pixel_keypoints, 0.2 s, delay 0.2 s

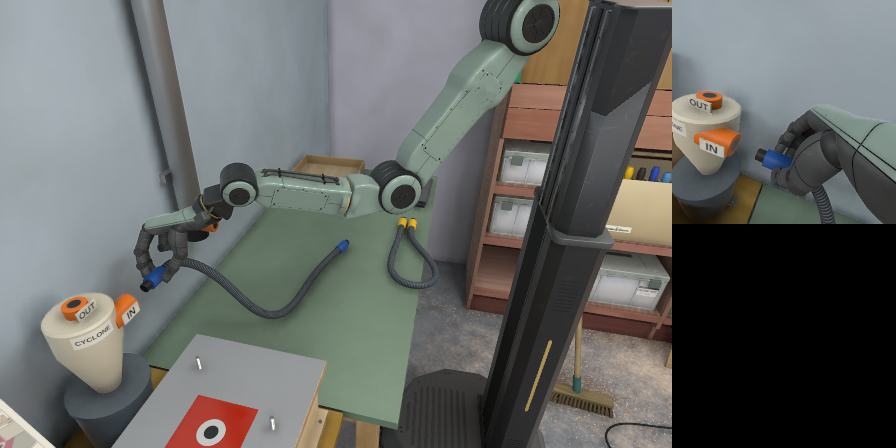R -377 100 897, -28 93 24, -94 -32 16, 22, tips 20 36 148, 31 76 150, 8 77 149, -13 52 68. Base. Camera 838, -1 -86 -52

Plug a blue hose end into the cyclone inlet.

R332491496327574498316567495t503530489i498484495m499486494r500500500 B500500500
